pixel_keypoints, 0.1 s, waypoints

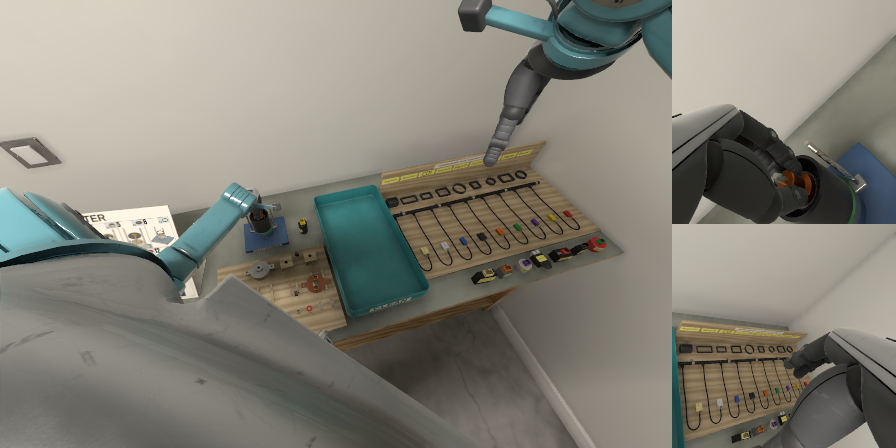R 225 -122 351, 0 61 79, 55 -66 51, 96, tips 15 -12 123, 21 106 124, 4 106 125. L -255 -35 849, -3 56 83, 26 80 -53, 10, tips 15 -33 124, 24 -58 125, 6 -59 125. Base. Camera 782, 0 -61 -79

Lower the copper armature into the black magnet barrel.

R726204501 L413447502422487505421479499t503473490i498513495m500515492 B500500500
